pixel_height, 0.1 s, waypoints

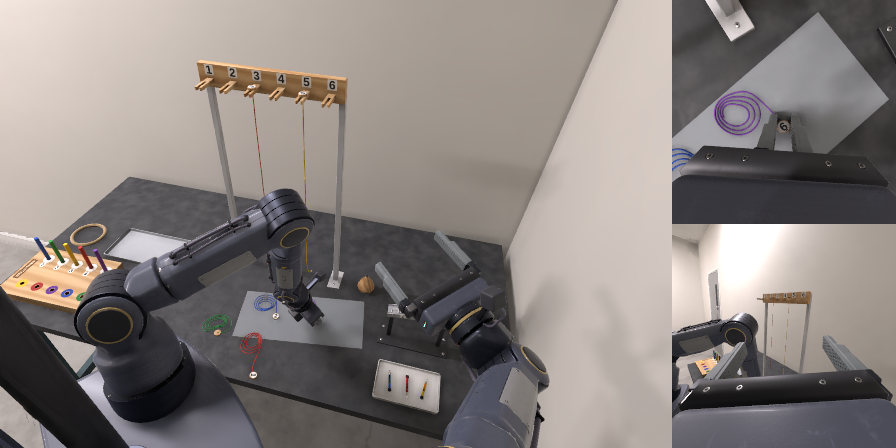R 139 454 457, -51 -17 85, 86 -16 48, 110. L -35 983 712, 29 93 24, 63 0 -78, 19. Camera 1001, 2 65 76, 100 -3 0

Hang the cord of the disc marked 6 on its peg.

R411254547500500499500 L314309055500499500495
